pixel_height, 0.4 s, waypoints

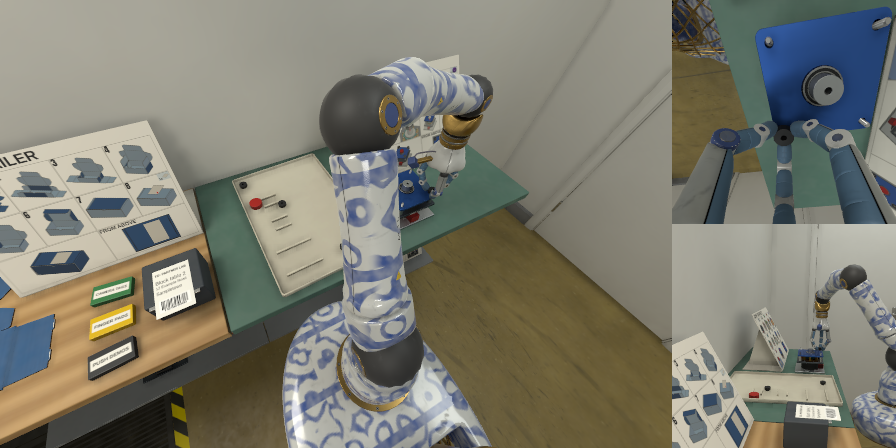R 259 512 502, 0 100 0, 20 0 98, 18, tips 0 -17 147, 14 9 147, -15 9 147. Base. Camera 613, 0 80 60, 100 0 0

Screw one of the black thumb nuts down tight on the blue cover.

R432189101500600500485t500509496i490494495m510493495 B500500500
